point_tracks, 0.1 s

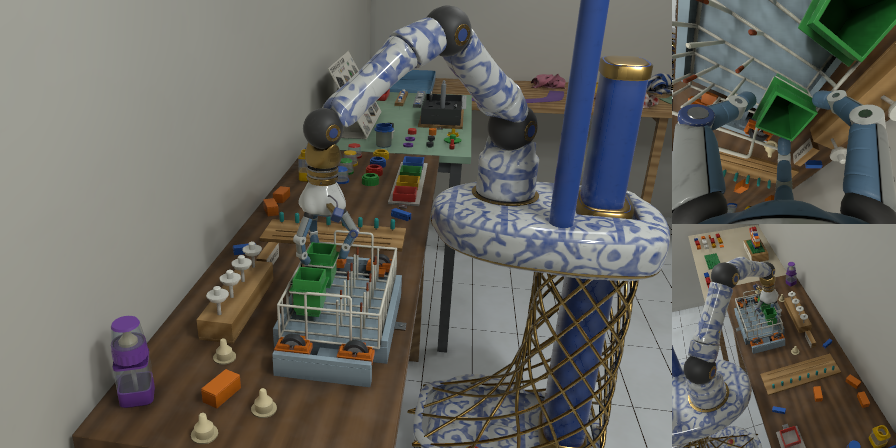R -29 53 1256, -2 91 41, -98 -10 17, 72, tips 0 -44 146, 38 22 147, -38 22 146. Base. Camera 686, -1 -91 -41
0: (321.4, 193.7, 1.207)
1: (343.2, 251.6, 1.249)
2: (298.5, 246.8, 1.264)
3: (0.000, -0.044, 0.146)
4: (0.038, 0.022, 0.147)
5: (-0.038, 0.022, 0.146)
base: (0.000, 0.000, 0.000)

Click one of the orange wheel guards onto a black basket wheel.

0: (321.3, 184.8, 1.199)
1: (346.6, 243.7, 1.240)
2: (294.9, 238.2, 1.258)
3: (0.000, -0.053, 0.147)
4: (0.046, 0.026, 0.147)
5: (-0.045, 0.027, 0.146)
